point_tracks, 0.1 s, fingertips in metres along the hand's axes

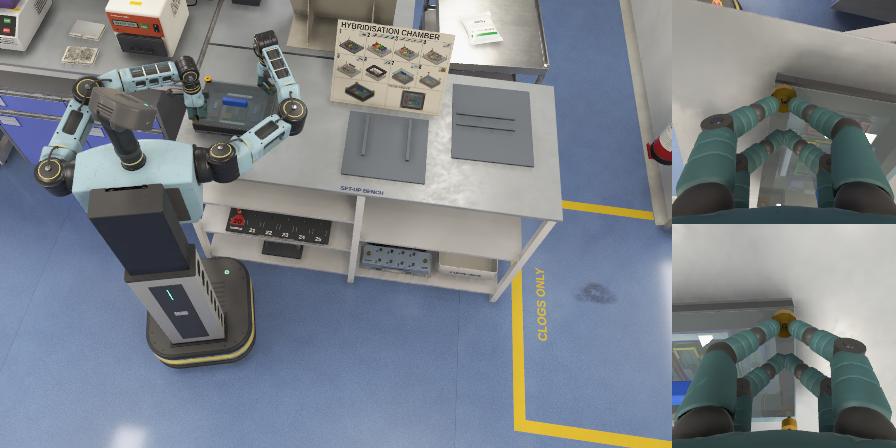R -239 -501 2064, -2 48 88, 98 16 -6, 7, tips 19 -11 131, 19 12 131, -19 5 130, -19 -4 130. L -485 -389 1994, -3 48 87, -3 -87 48, 8, tips 17 12 131, 19 -12 131, -19 -5 130, -19 5 130. Base. Camera 1660, 3 -48 -88
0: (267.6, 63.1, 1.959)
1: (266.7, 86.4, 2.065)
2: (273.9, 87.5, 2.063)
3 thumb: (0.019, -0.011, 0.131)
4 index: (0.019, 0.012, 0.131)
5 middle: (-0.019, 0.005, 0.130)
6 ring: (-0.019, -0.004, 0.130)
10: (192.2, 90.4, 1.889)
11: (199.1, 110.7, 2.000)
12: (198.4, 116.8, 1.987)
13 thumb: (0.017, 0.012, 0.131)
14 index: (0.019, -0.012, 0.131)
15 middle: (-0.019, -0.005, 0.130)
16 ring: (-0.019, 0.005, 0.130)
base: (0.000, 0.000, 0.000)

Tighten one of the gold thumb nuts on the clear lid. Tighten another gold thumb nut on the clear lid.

0: (264.8, 62.1, 1.962)
1: (265.7, 84.5, 2.070)
2: (269.2, 87.6, 2.064)
3 thumb: (0.019, 0.015, 0.116)
4 index: (0.019, -0.025, 0.106)
5 middle: (-0.019, -0.025, 0.107)
6 ring: (-0.019, 0.028, 0.105)
10: (191.0, 93.2, 1.885)
11: (199.5, 114.6, 1.994)
12: (195.6, 118.1, 1.986)
13 thumb: (0.018, -0.015, 0.116)
14 index: (0.019, 0.024, 0.107)
15 middle: (-0.019, 0.026, 0.107)
16 ring: (-0.019, -0.027, 0.106)
